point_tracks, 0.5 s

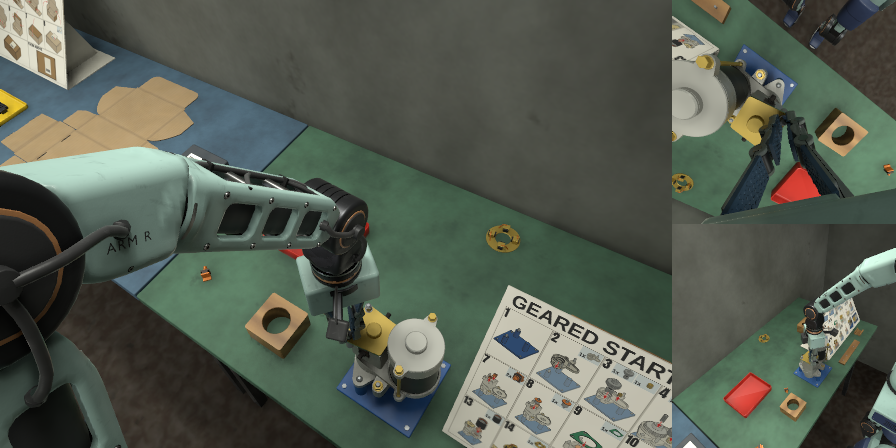R 18 162 748, 9 61 79, -96 26 -9, 10. Base. Camera 1719, -10 -61 -79
0: (339.8, 289.0, 0.654)
1: (355.7, 325.5, 0.749)
2: (337.3, 330.9, 0.746)
base: (0.000, 0.000, 0.000)

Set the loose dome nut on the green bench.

0: (340.0, 288.9, 0.654)
1: (348.4, 320.5, 0.756)
2: (344.7, 336.2, 0.740)
